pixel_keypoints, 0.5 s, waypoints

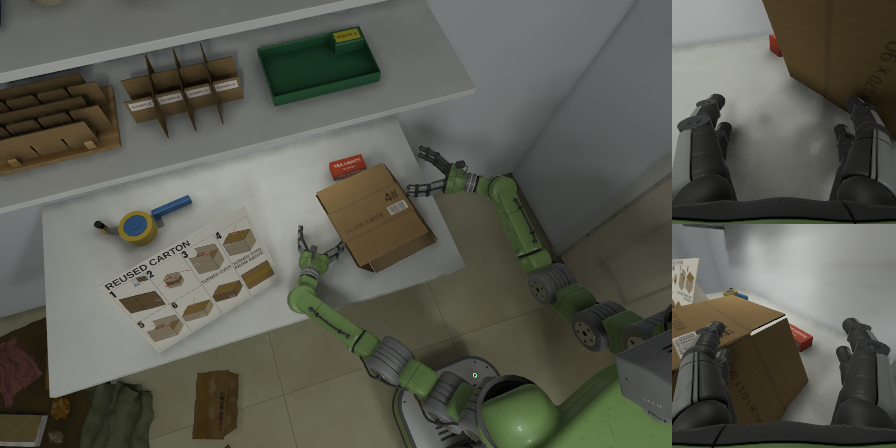R 253 -166 1355, -94 -25 23, 32 -86 40, 126, tips 18 -74 147, 18 74 147, -18 74 147, -18 -76 146. L -45 45 1417, 21 -68 70, 97 21 -8, 126, tips 20 76 145, 18 -74 147, -18 -74 147, -18 73 147. Base. Camera 1335, 1 -42 -91

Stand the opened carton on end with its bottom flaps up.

R636423517592434508604380508t500500500i500500500m500500500r500501500 L482562485512517469468506467t499499501m500500501r500500500 B500500500
